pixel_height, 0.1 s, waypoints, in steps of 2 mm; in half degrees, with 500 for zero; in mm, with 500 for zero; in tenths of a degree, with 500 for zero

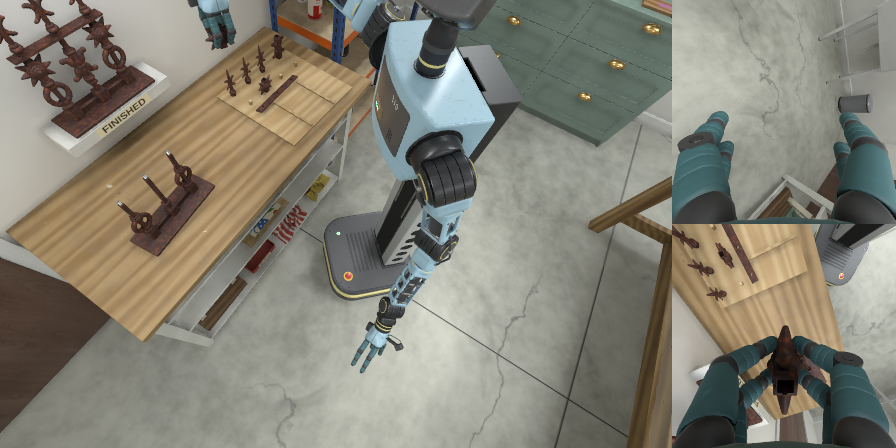R -264 566 798, 0 100 -2, 55 -2 -83, 11, tips 19 -12 130, 19 15 131, -19 15 131, -19 -13 130. L 197 1209 53, -28 70 -66, -61 -66 -44, 112, tips 19 66 131, 19 -66 131, -19 -66 131, -19 66 131. Base. Camera 1827, 6 90 43, 100 -7 0

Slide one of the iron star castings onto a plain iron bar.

R220036631501499501490t499523488i502461473m502461472r502536476 L367356309500501500500r500500500 B504495526
